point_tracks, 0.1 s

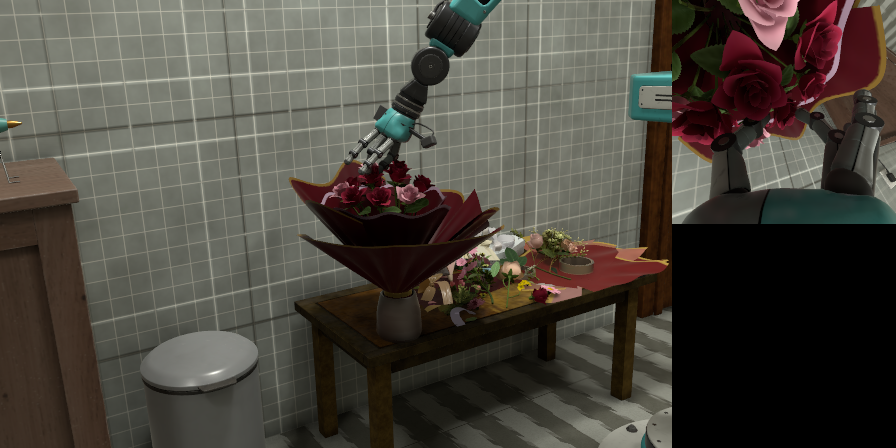R 77 -111 1298, -45 84 29, -55 -1 -83, 26, tips 0 -22 122, 19 73 119, 0 18 123, -19 72 118. Camera 604, -6 -97 -25
0: (402.0, 114.3, 1.263)
1: (379.0, 168.5, 1.317)
2: (367.5, 166.7, 1.279)
3: (0.000, -0.022, 0.122)
4: (0.019, 0.073, 0.119)
5: (0.000, 0.018, 0.123)
6: (-0.019, 0.072, 0.118)

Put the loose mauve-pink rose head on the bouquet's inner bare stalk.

0: (402.0, 114.8, 1.263)
1: (377.1, 168.7, 1.311)
2: (369.4, 167.5, 1.285)
3: (0.000, -0.018, 0.121)
4: (0.019, 0.072, 0.119)
5: (0.000, 0.011, 0.121)
